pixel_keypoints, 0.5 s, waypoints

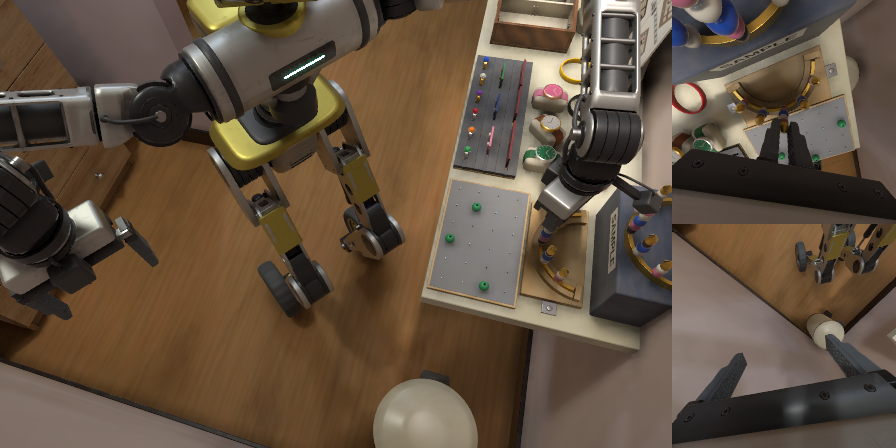R -290 74 606, 9 47 88, 82 -53 20, 110. L 352 -7 769, 9 48 88, -77 59 -24, 12. Base. Camera 812, -9 -47 -88

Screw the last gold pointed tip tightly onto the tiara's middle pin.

R213523500 L743430501708489511725496491 B500500500
